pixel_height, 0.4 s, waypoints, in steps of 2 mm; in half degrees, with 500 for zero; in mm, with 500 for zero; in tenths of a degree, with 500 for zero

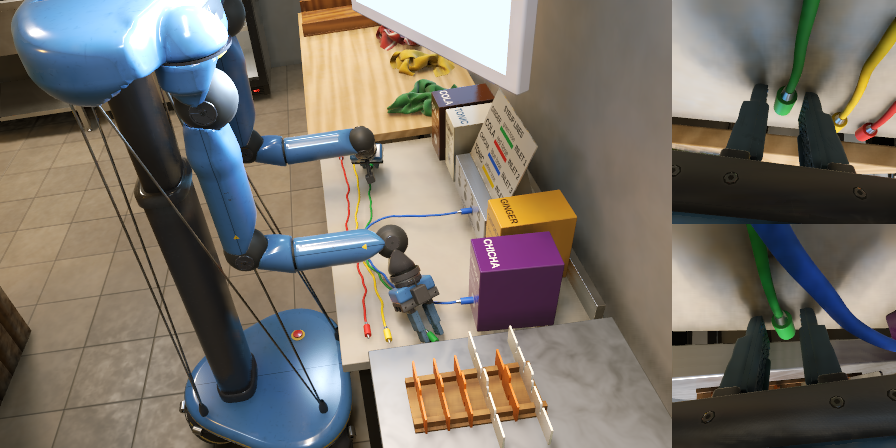R 88 1040 845, 31 77 -55, 88 0 48, 28. L -14 1040 1538, 8 78 62, -99 0 13, 28. Base. Camera 1838, -8 64 77, 99 12 0

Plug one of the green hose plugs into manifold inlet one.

R430332399500500500472 L369162398500500500472 B500500500
